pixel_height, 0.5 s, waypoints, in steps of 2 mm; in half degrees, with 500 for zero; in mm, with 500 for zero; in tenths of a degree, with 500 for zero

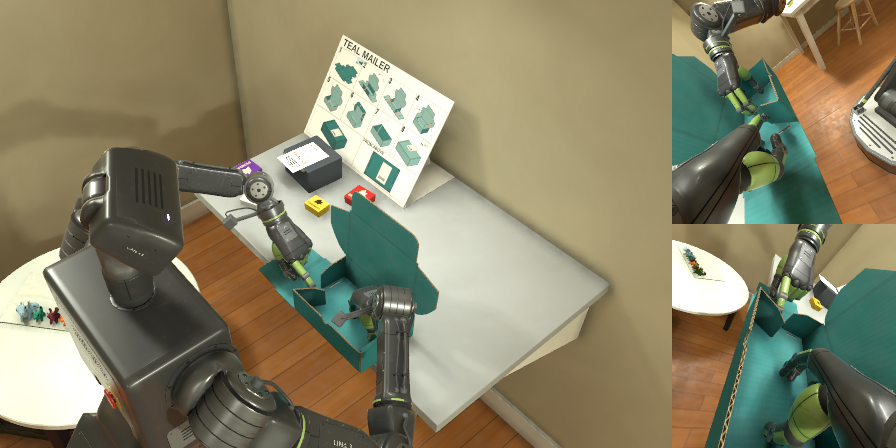R 47 1230 932, 0 100 1, -33 -1 95, 64, tips 14 7 124, 24 85 125, 7 86 125, -10 40 61, -21 40 55. L -121 1230 1085, 0 100 0, -69 0 72, 0, tips 32 -83 87, 23 -145 94, 6 -40 64, -10 -38 58, -21 -38 55. Base. Camera 2047, -1 70 71, 100 1 0

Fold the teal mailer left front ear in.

R363330403500500501500t501501500i500502500m500501500r500501503l500500503 L291274409501503501500t500500500i512506508m500501500r500500500l500500500 B500500500
